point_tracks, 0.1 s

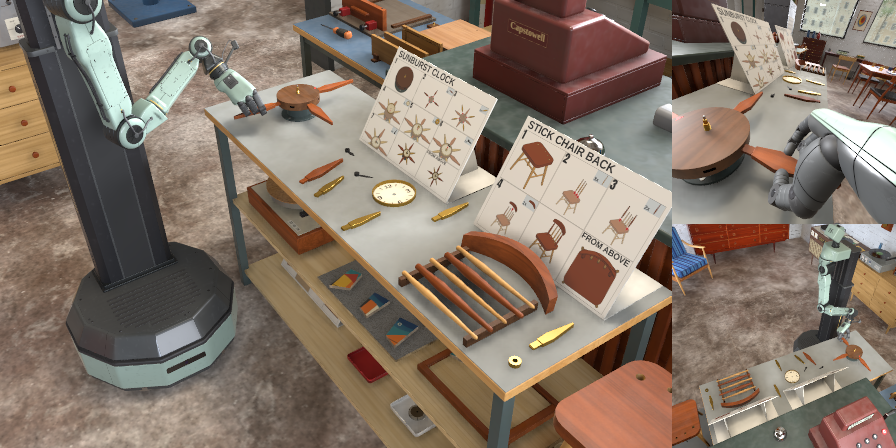R -243 -357 2263, 41 58 70, 53 47 -70, 13, tips 23 33 129, 23 78 131, 8 54 75, -13 52 67. Base. Camera 1105, -5 -80 -60
0: (239.4, 83.6, 2.178)
1: (256.1, 108.8, 2.274)
2: (260.9, 112.6, 2.251)
3: (0.023, 0.033, 0.129)
4: (0.023, 0.078, 0.131)
5: (0.008, 0.054, 0.075)
6: (-0.013, 0.052, 0.067)
base: (0.000, 0.000, 0.000)

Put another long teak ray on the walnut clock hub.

0: (240.7, 83.3, 2.180)
1: (258.4, 109.3, 2.271)
2: (261.2, 111.6, 2.257)
3: (0.023, 0.038, 0.127)
4: (0.025, 0.070, 0.128)
base: (0.000, 0.000, 0.001)
